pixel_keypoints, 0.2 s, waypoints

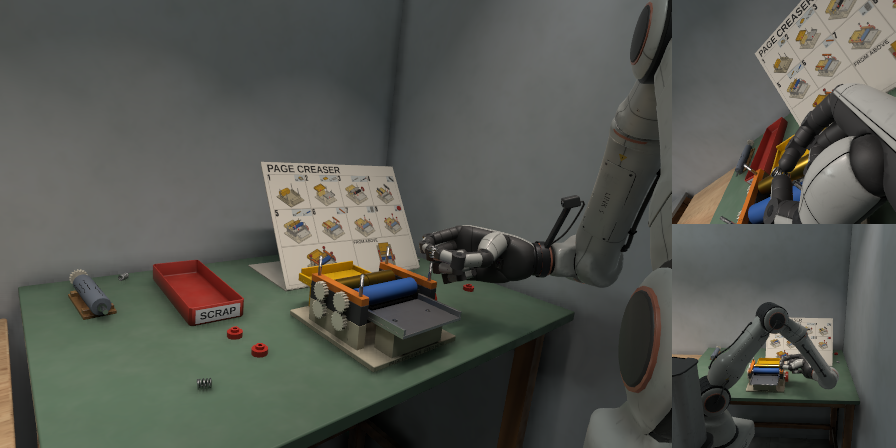R 166 56 741, -88 16 -45, -48 -22 85, 0, tips 25 52 155, 26 79 156, 9 62 95, -14 59 85, -31 57 76. Base. Camera 335, 8 -98 -20

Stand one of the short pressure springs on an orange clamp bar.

R640529503595551503587546503t501502499i500498499m500500500r500500500l500501499 B500500500
